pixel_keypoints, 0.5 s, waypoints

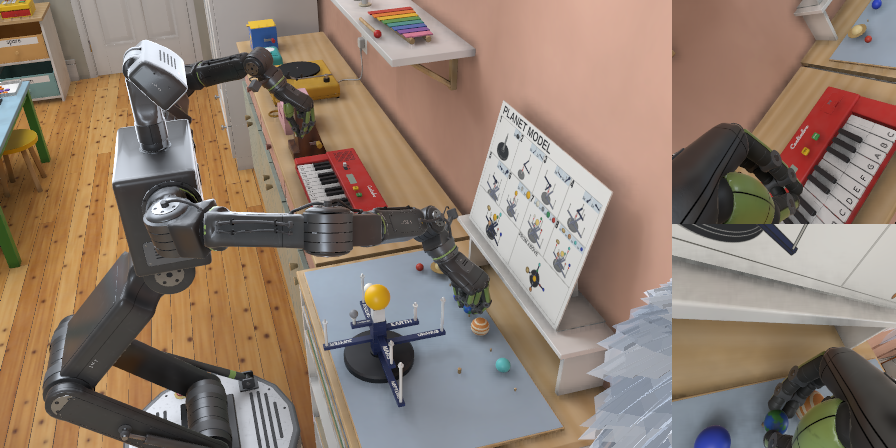R 300 181 1490, 5 84 55, 85 25 -46, 16, tips 14 30 124, 24 60 125, 6 62 125, -9 40 61, -21 39 56. L -99 -255 1850, 5 84 54, -98 -6 19, 0, tips 15 -43 124, 24 -51 125, 5 -51 125, -10 -41 61, -22 -40 55. Base. Camera 1802, -5 -84 -54

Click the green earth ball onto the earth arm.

R633550496625612494634616498t501511497i499494498m500495498r500501496l500501496 L460302500459362500468363500t500497499i500502500m501502499r500500500l501500499
